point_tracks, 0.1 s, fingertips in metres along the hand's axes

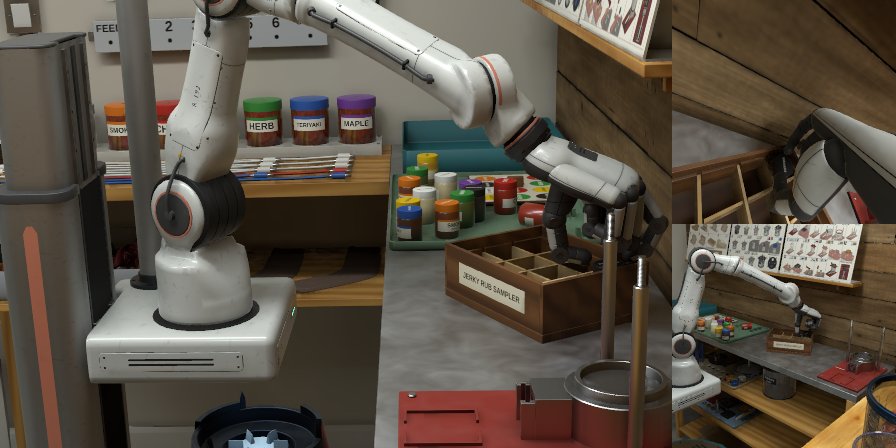R 360 55 1406, 18 94 30, 94 -7 -34, 22, tips 24 36 155, 25 96 157, 9 64 89, -14 61 79, -31 59 72. Base. Camera 509, -4 -96 -26
0: (597.8, 178.6, 1.370)
1: (590.7, 265.6, 1.413)
2: (623.7, 263.8, 1.399)
3 thumb: (0.024, 0.036, 0.155)
4 index: (0.025, 0.096, 0.157)
5 middle: (0.009, 0.064, 0.089)
6 ring: (-0.014, 0.061, 0.079)
7 little: (-0.031, 0.059, 0.072)
base: (0.000, 0.000, 0.000)

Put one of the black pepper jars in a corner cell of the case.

0: (598.0, 167.1, 1.366)
1: (590.7, 254.7, 1.410)
2: (623.8, 252.8, 1.395)
6 ring: (-0.015, 0.061, 0.079)
